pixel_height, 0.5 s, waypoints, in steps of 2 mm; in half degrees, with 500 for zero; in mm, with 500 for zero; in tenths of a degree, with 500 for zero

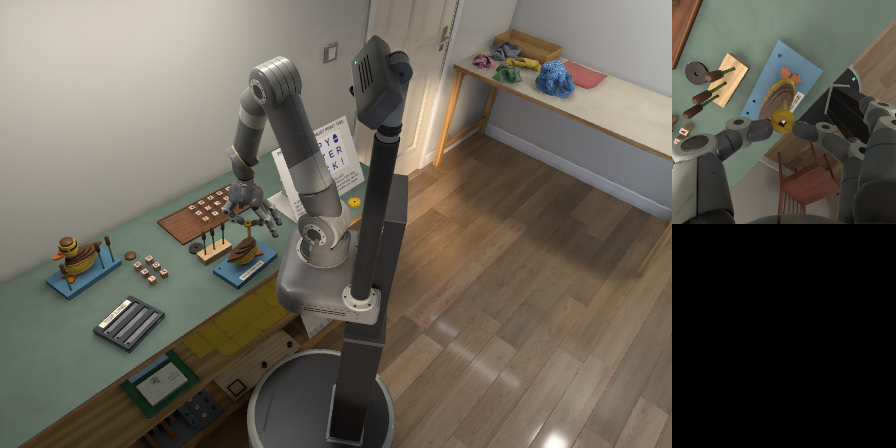R -200 1192 1299, 3 100 0, 99 -2 -12, 21, tips 0 -25 159, 30 99 174, 0 20 161, -30 99 174. Base. Camera 2202, 6 67 74, 100 -8 0

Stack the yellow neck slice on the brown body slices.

R248226498501499499485t500504498i500501500m500495498r500500500 B500500500
